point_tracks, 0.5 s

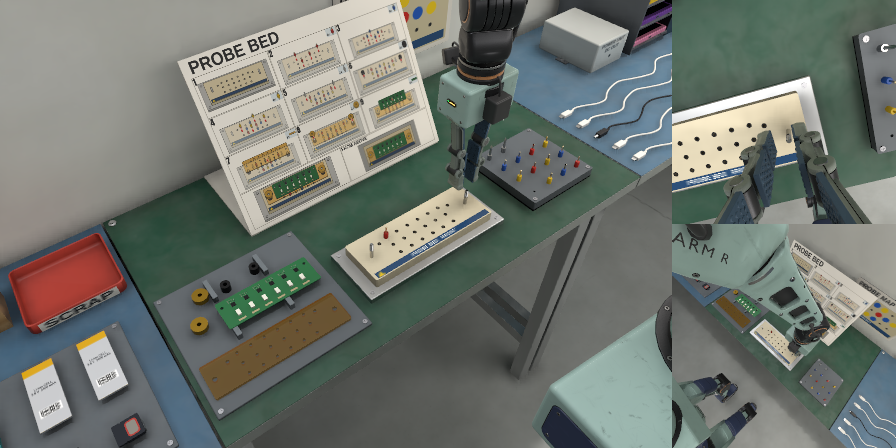R 206 -83 888, 5 69 72, 82 -44 36, 20. Base. Camera 690, -5 -69 -72
0: (472.9, 108.9, 0.801)
1: (453.8, 176.4, 0.881)
2: (472.0, 166.4, 0.895)
base: (0.000, 0.000, 0.000)

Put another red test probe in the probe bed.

0: (536.1, 84.8, 0.839)
1: (512.5, 151.4, 0.919)
2: (529.1, 142.2, 0.933)
